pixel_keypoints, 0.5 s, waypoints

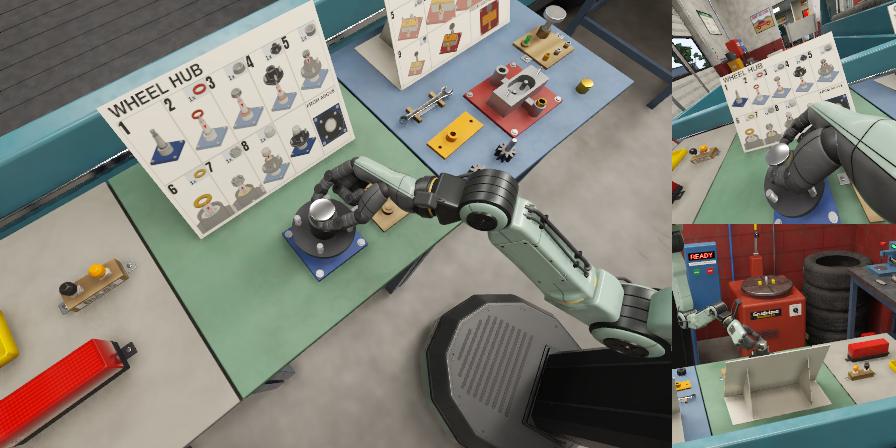R -16 -23 626, -76 51 40, -35 -84 41, 22, tips 24 28 149, 25 85 150, 8 54 76, -14 51 67. Camera 709, 1 -39 -92

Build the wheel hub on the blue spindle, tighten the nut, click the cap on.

R545426517493492521488473511t503541485i502461485m500499501r500500500
